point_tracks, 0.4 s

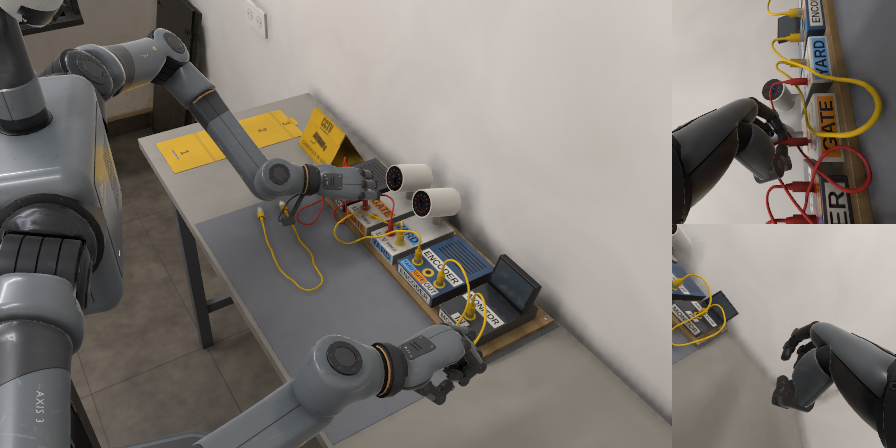R 171 209 860, 58 61 55, 68 -73 9, 13, tips 17 26 108, 26 66 109, 6 44 75, -13 40 67. L 70 -75 1382, 55 -3 83, -83 -6 55, 0, tips 17 -39 107, 25 -55 109, 6 -44 69, -13 -41 62. Base. Camera 927, 1 -76 -65
0: (415.6, 331.3, 0.794)
1: (452.3, 385.3, 0.858)
2: (468.0, 367.3, 0.861)
3: (0.017, 0.026, 0.108)
4: (0.026, 0.066, 0.109)
5: (0.006, 0.044, 0.075)
6: (-0.013, 0.040, 0.067)
10: (336.9, 188.1, 1.282)
11: (362.9, 188.8, 1.387)
12: (370.8, 189.1, 1.376)
13: (0.017, -0.039, 0.107)
14: (0.025, -0.055, 0.109)
15: (0.006, -0.044, 0.069)
16: (-0.013, -0.041, 0.062)
base: (0.000, 0.000, 0.000)

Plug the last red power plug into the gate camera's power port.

0: (415.5, 331.2, 0.794)
1: (452.2, 385.3, 0.858)
2: (468.0, 367.2, 0.861)
4: (0.026, 0.067, 0.109)
10: (336.9, 189.3, 1.282)
11: (363.0, 189.9, 1.388)
12: (370.8, 190.2, 1.377)
13: (0.020, -0.052, 0.099)
14: (0.024, -0.041, 0.099)
15: (0.006, -0.044, 0.065)
16: (-0.013, -0.042, 0.057)
